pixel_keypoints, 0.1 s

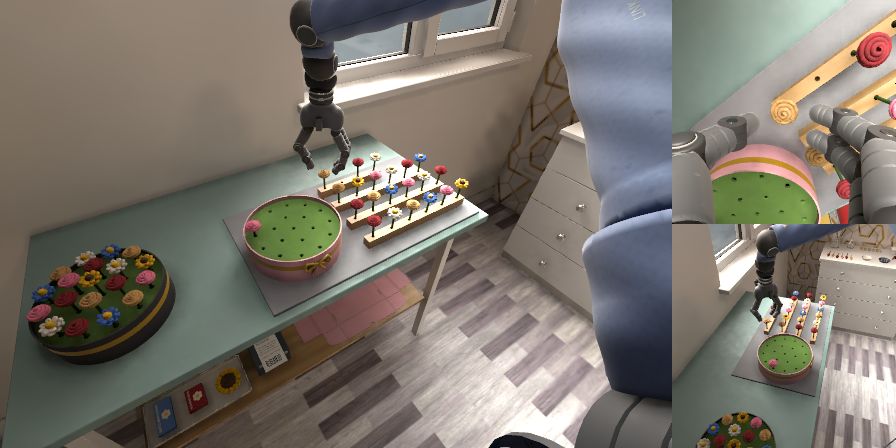R -35 -169 881, 0 73 68, 99 10 -11, 51, tips 0 -38 176, 15 36 178, -15 36 178. Base. Camera 595, 0 -73 -68

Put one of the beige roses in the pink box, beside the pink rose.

R485354510476412509496415511t500512500i500489500m500489500 B500500500
